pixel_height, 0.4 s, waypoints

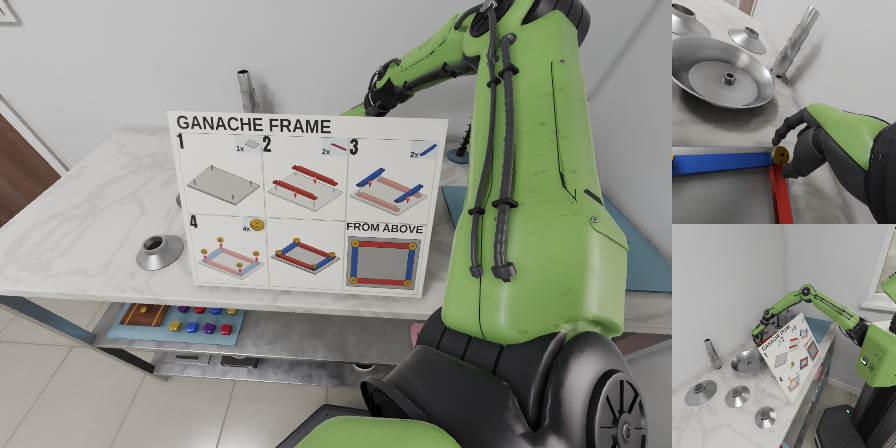R 39 405 643, 0 100 0, -75 0 66, 10, tips -1 30 125, 32 64 126, 7 45 69, -10 42 62. Base. Head -38 48. Camera 448, 0 74 67, 100 0 0

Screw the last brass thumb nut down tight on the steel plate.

R349148043500500500490t512512500i493486497m500500499r500500500 B500500500
